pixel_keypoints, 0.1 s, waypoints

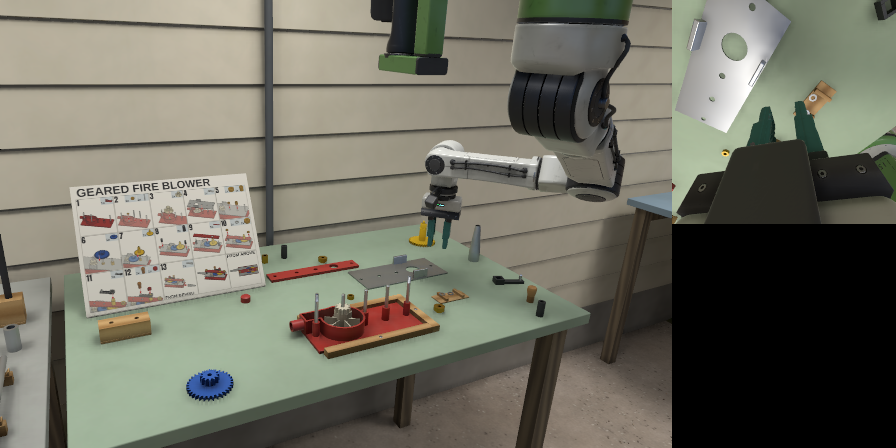R 264 46 1351, -3 94 34, 95 14 -29, 26. Base. Camera 609, 4 -94 -33

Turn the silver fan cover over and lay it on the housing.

R605459500591523500609527500 B500500500
